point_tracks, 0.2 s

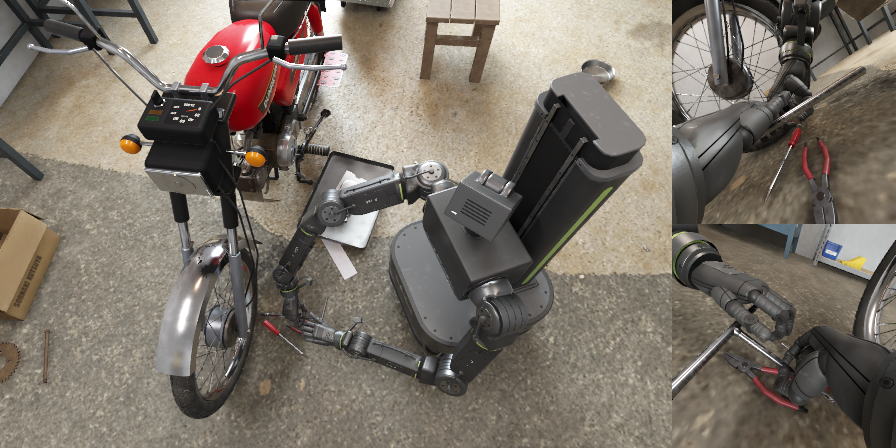R -111 337 1506, 45 53 72, -30 85 -43, 0, tips 14 34 88, 16 48 91, 5 38 53, -9 36 47, -18 35 43. L -76 368 1484, -43 14 89, 86 36 36, 0, tips 54 -81 67, 19 -68 88, 4 -71 94, -11 -66 89, -27 -58 76. Base. Camera 1551, -7 -47 -88
0: (285.6, 304.5, 1.419)
1: (304.7, 315.0, 1.510)
2: (302.8, 320.3, 1.501)
3: (0.014, 0.034, 0.088)
4: (0.016, 0.048, 0.091)
5: (0.005, 0.038, 0.053)
6: (-0.009, 0.036, 0.047)
7: (-0.018, 0.035, 0.043)
10: (327.5, 330.7, 1.377)
11: (315.8, 328.7, 1.487)
12: (310.8, 327.1, 1.480)
13: (0.054, -0.081, 0.067)
14: (0.019, -0.068, 0.088)
15: (0.004, -0.071, 0.094)
16: (-0.011, -0.066, 0.089)
17: (-0.027, -0.058, 0.076)
base: (0.000, 0.000, 0.000)

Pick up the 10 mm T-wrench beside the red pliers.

0: (285.6, 304.4, 1.419)
1: (304.6, 314.9, 1.510)
2: (302.7, 320.3, 1.501)
3: (0.020, 0.058, 0.070)
4: (0.022, 0.024, 0.069)
10: (327.8, 330.8, 1.379)
11: (316.1, 328.8, 1.490)
12: (311.1, 327.2, 1.483)
13: (0.055, -0.080, 0.067)
14: (0.019, -0.068, 0.089)
16: (-0.011, -0.067, 0.089)
17: (-0.026, -0.057, 0.076)
